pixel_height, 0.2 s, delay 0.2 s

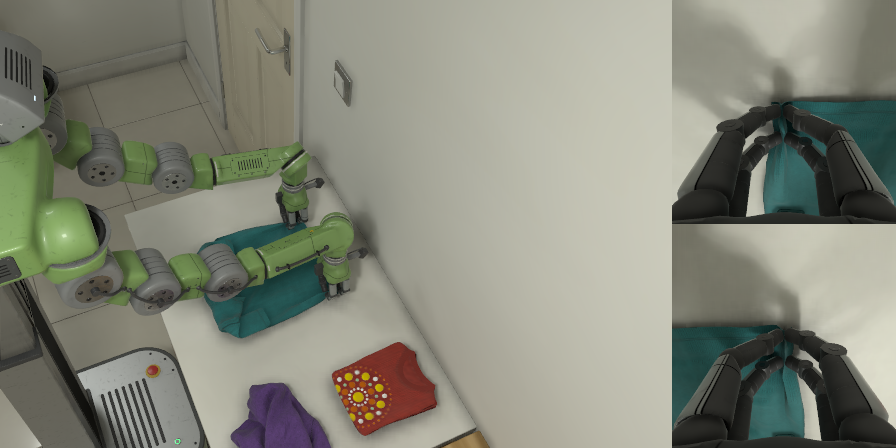R 67 1639 1039, 1 100 0, 43 0 -90, 0, tips 18 -7 147, 18 7 148, -18 8 148, -18 -8 148. L -45 1639 1263, 0 100 0, 43 0 -90, 0, tips 18 5 147, 18 -10 147, -18 -9 148, -18 7 147. Base. Camera 1658, 4 79 61, 100 -5 0

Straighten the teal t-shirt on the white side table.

R330282051503500493500t501531479i500455466m500455466r500542468 L291212050504500494500t500470480i500544468m500544468r500459469 B500500500
